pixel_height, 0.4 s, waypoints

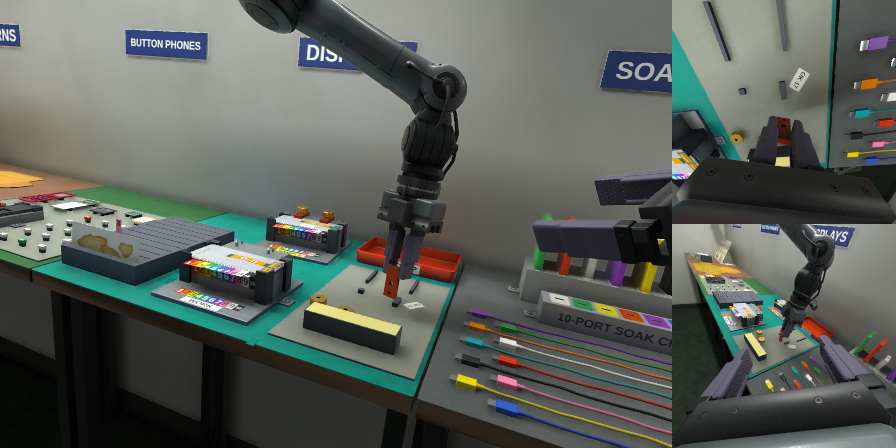R 241 66 390, -45 26 85, 76 -38 52, 94. L 128 236 658, -10 99 -10, 75 1 -66, 21. Base. Camera 316, 3 25 97, 99 -10 0

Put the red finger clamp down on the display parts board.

R582211250 L412271070500531501479
